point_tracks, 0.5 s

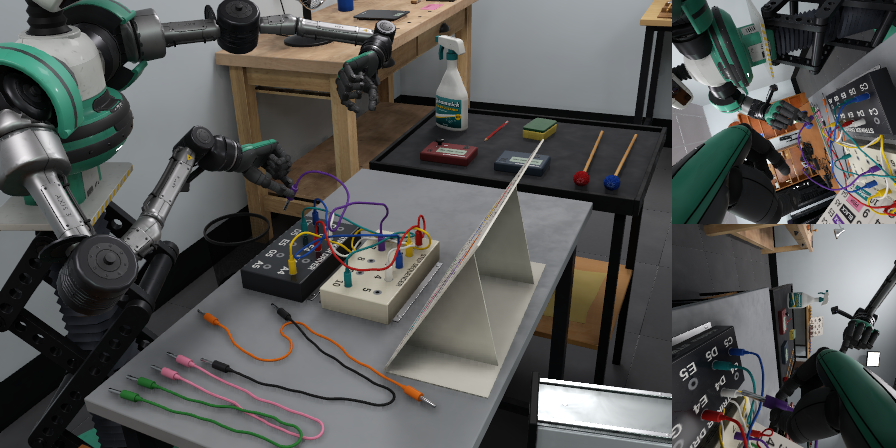R -91 -69 1399, 77 61 20, 22 -55 81, 1, tips 15 36 125, 16 59 127, 6 45 63, -10 43 56, -22 42 51. L 58 -248 1505, 27 77 -58, 96 -17 21, 8, tips 15 -30 124, 15 -63 125, 6 -43 74, -10 -40 66, -22 -39 59. Base. Camera 1550, -7 -89 -46
0: (240.3, 149.8, 1.375)
1: (287.4, 190.7, 1.391)
2: (290.3, 185.4, 1.408)
3: (0.015, 0.036, 0.125)
4: (0.016, 0.059, 0.127)
5: (0.006, 0.045, 0.063)
6: (-0.010, 0.043, 0.056)
7: (-0.022, 0.042, 0.051)
10: (346.7, 69.4, 1.575)
11: (368.7, 104.9, 1.508)
12: (355.9, 106.7, 1.502)
13: (0.015, -0.030, 0.124)
14: (0.015, -0.063, 0.125)
15: (0.006, -0.043, 0.074)
16: (-0.010, -0.040, 0.066)
17: (-0.022, -0.039, 0.059)
base: (0.000, 0.000, 0.000)

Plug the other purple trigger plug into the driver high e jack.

0: (241.3, 169.6, 1.401)
1: (289.5, 207.3, 1.413)
2: (292.2, 202.0, 1.429)
3: (0.016, 0.053, 0.119)
4: (0.019, 0.040, 0.119)
6: (-0.010, 0.043, 0.055)
7: (-0.021, 0.042, 0.051)
10: (346.9, 69.4, 1.575)
11: (368.9, 104.9, 1.509)
12: (356.1, 106.8, 1.503)
13: (0.015, -0.029, 0.125)
14: (0.015, -0.063, 0.126)
16: (-0.010, -0.040, 0.065)
17: (-0.021, -0.040, 0.059)
